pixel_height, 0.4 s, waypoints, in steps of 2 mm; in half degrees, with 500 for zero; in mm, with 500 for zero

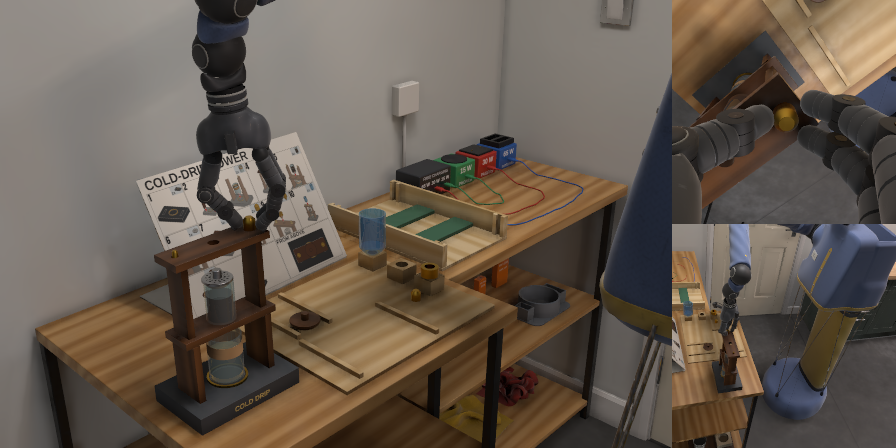R -150 483 1171, 9 100 3, 100 -9 4, 19, tips 0 -19 175, 15 22 178, -15 22 178. Camera 1560, -1 39 92, 100 2 0

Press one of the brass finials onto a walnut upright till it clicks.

R249199551500502500508t500493502i500501500m500501500
